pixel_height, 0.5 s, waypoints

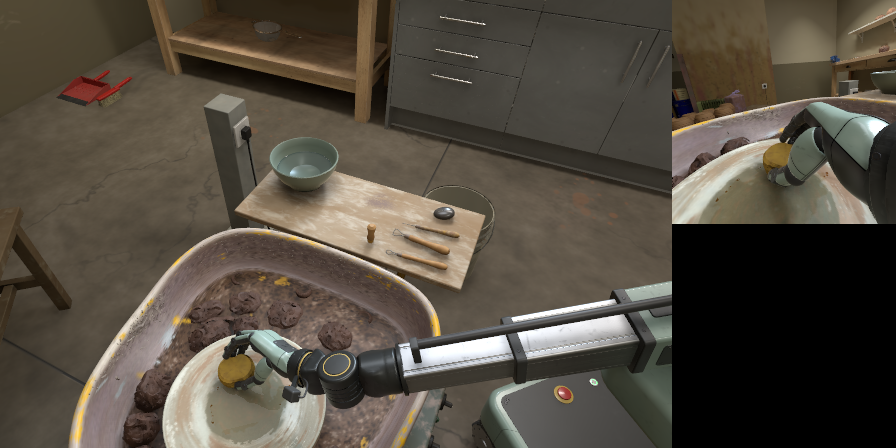R -190 797 415, -73 67 -10, -41 -32 86, 45, tips 16 16 125, 21 76 125, 4 77 126, -13 72 122. Camera 794, 0 70 71, 100 0 0

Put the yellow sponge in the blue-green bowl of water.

R207401000500500499485t499504500i500500500m500498499r500498500
